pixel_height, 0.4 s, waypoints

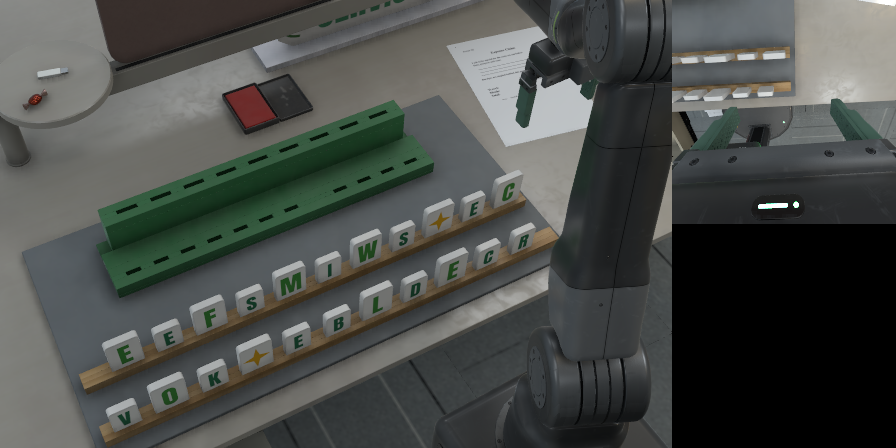R 325 937 971, 0 100 0, 87 0 49, 110. Base. Camera 1223, 0 78 62, 100 0 0

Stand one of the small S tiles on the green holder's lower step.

R554103286500500500500 B505552470
